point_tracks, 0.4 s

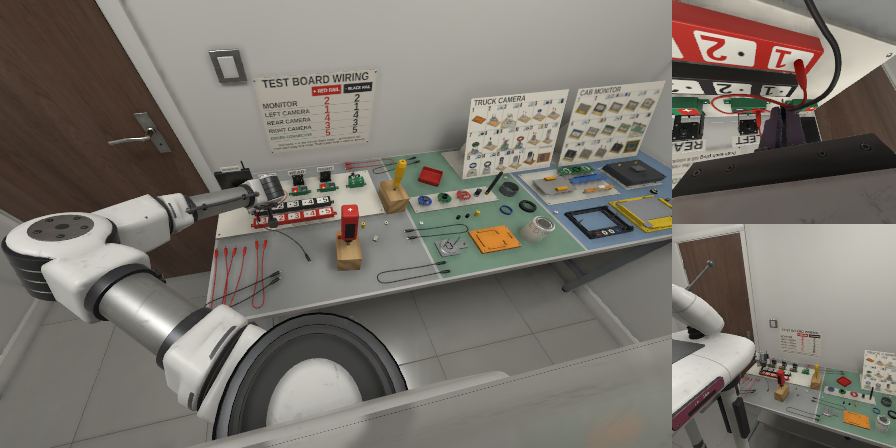R -268 -74 792, -43 6 90, -76 51 -40, 8. Base. Head -11 52. Camera 654, 0 -61 -79
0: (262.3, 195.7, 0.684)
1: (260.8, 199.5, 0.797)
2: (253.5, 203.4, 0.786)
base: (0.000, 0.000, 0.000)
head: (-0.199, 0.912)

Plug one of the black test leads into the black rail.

0: (263.1, 198.5, 0.692)
1: (260.5, 202.5, 0.804)
2: (255.3, 205.2, 0.796)
head: (-0.198, 0.911)
